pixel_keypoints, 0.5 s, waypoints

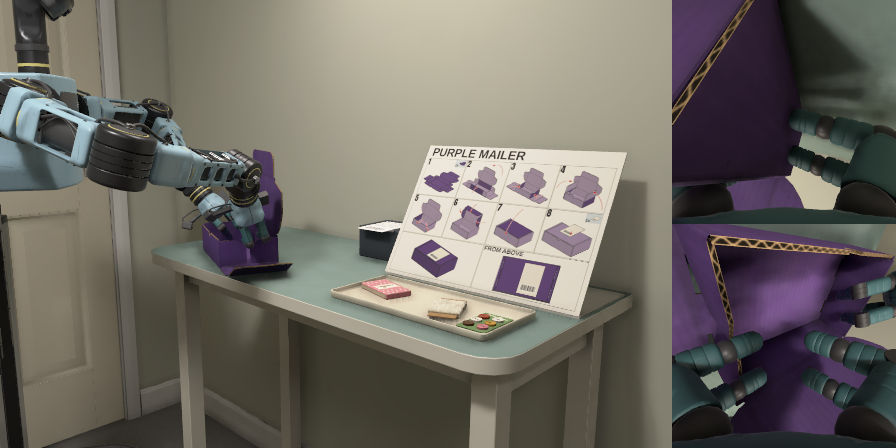R -200 23 1386, -4 59 81, -45 -73 51, 30, tips 18 -23 109, 19 23 109, -19 23 109, -19 -23 109. L -245 36 1540, 67 74 -1, -13 12 98, 7, tips 18 11 106, 19 -12 106, -19 -11 106, -19 11 106. Base. Camera 1126, 0 -98 -17

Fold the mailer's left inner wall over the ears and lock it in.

R409469500418530500409502502t500499501i500500500m500500501r500492504 L373474501404526499404525504t500500501i500501500m500504498r500497499 B500500500
